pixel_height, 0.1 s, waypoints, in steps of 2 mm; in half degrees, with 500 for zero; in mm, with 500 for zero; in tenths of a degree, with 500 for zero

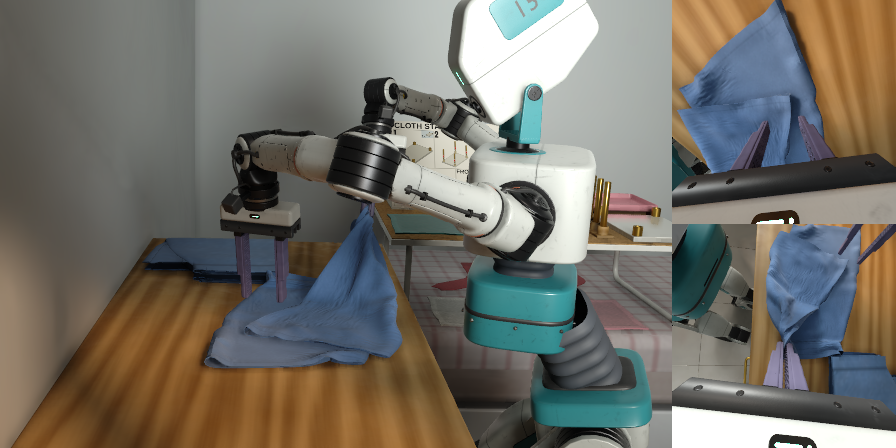R 79 343 1672, -8 94 -34, -100 -7 5, 4. L -110 432 1375, 5 98 17, -96 0 29, 54. Base. Camera 1288, 1 22 98, 100 -4 0

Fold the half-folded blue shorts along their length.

R366210473500500500496 L262292427499500500500 B500500500
